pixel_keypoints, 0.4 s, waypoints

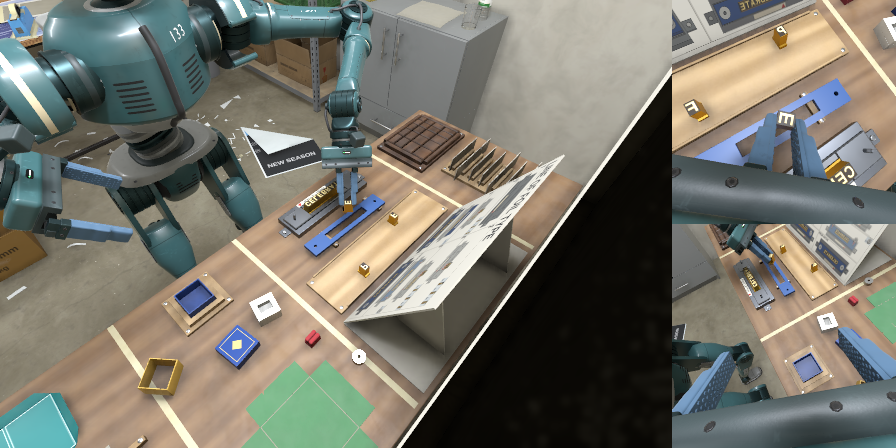R -327 -26 539, 65 18 74, 46 68 -57, 110. L 27 -56 837, 4 98 20, -100 4 -3, 17. Base. Camera 1534, 0 -65 -76

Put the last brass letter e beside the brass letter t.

R176442500276433500286518500 L521359549504431556511434548 B500500500
